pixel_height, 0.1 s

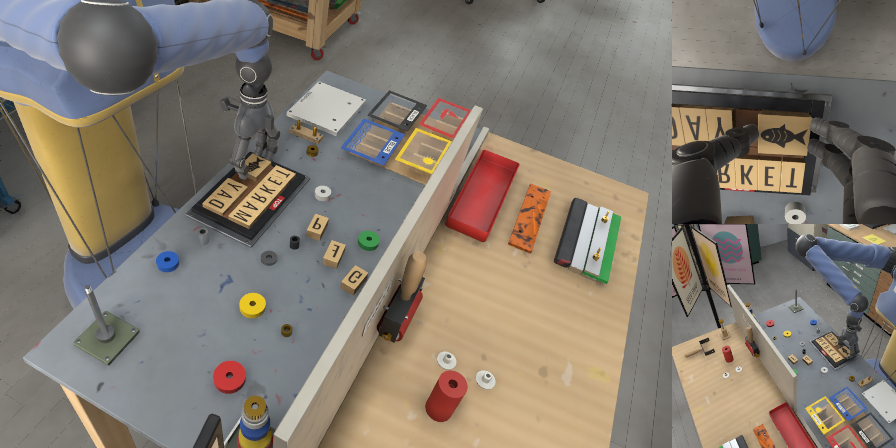R -106 895 1009, 0 100 -2, 46 1 89, 63, tips 0 -43 176, 15 42 178, -15 42 178. Base. Camera 938, 8 73 68, 99 -11 0

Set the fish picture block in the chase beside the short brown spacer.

R253162043500500500485t500503500i500498500m500498500 B500500500
